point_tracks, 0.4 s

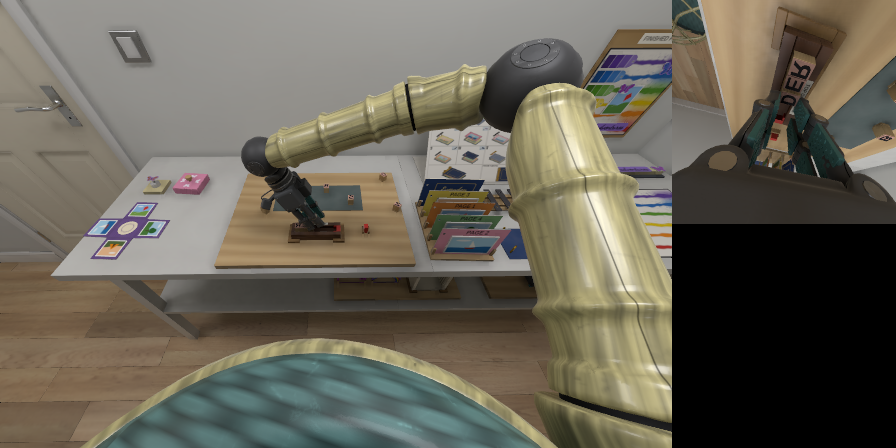R -63 -14 710, 45 59 67, -1 -75 66, 21. Camera 603, 0 -67 -74
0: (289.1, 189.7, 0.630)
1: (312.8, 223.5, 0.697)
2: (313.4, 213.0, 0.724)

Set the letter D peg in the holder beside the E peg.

0: (289.1, 191.2, 0.633)
1: (312.4, 227.8, 0.693)
2: (313.4, 211.4, 0.735)
